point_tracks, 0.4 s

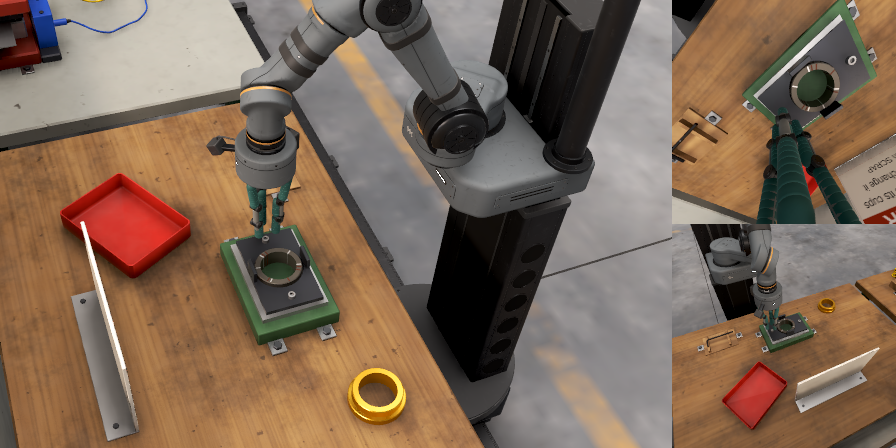R -125 2 1516, -6 68 73, 40 69 -60, 20. Base. Camera 1209, 6 -68 -73
0: (264.8, 175.7, 1.428)
1: (260.7, 216.5, 1.528)
2: (268.6, 232.1, 1.504)
base: (0.000, 0.000, 0.000)

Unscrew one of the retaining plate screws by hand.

0: (264.5, 185.6, 1.444)
1: (260.5, 225.3, 1.544)
2: (268.4, 240.9, 1.519)
